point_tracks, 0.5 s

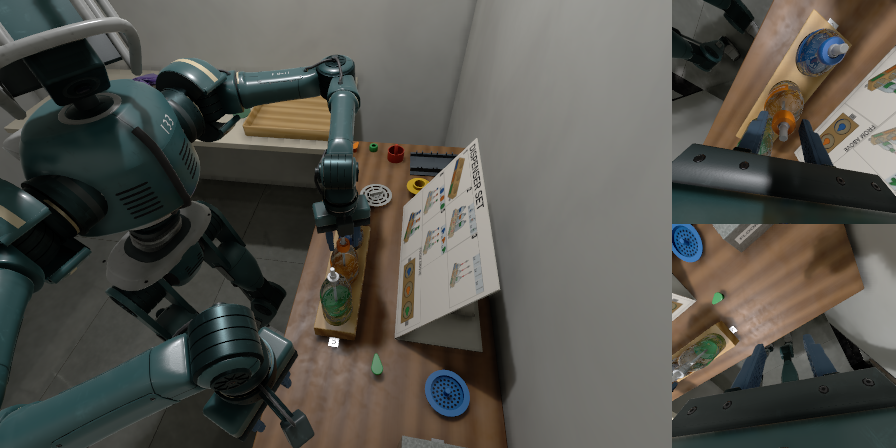R -92 248 479, 6 65 76, -49 68 -54, 52. L 16 42 775, 5 65 76, 98 -18 9, 44. Base. Camera 1624, -5 -65 -76
0: (248.1, 373.5, 0.388)
1: (284.4, 376.5, 0.499)
2: (253.5, 426.1, 0.459)
10: (340.0, 204.7, 0.684)
11: (355.9, 238.7, 0.778)
12: (328.2, 244.0, 0.772)
base: (0.000, 0.000, 0.000)

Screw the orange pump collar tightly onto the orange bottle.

0: (248.0, 373.7, 0.388)
1: (284.4, 376.6, 0.498)
2: (253.5, 426.3, 0.459)
10: (339.4, 204.6, 0.685)
11: (348.4, 235.3, 0.786)
12: (335.5, 247.6, 0.765)
